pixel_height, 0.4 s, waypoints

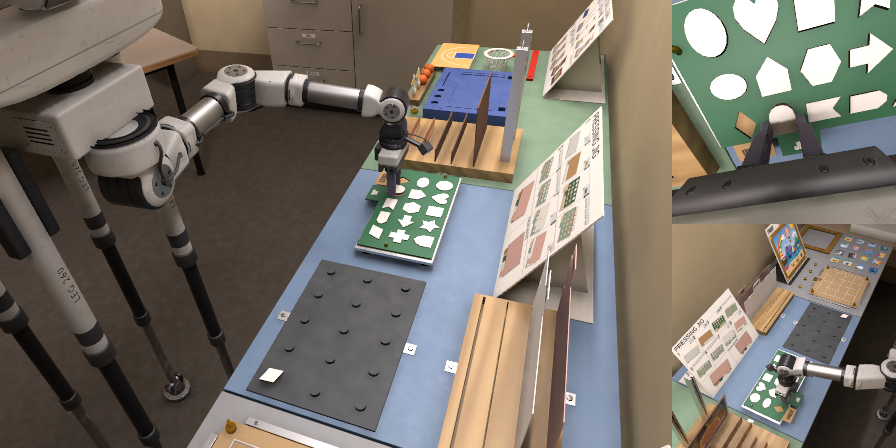R 92 741 1057, 0 100 0, -36 0 -93, 33. Base. Camera 786, -5 63 78, 100 8 0

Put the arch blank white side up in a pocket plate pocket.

R392187039500500500490 B500500500
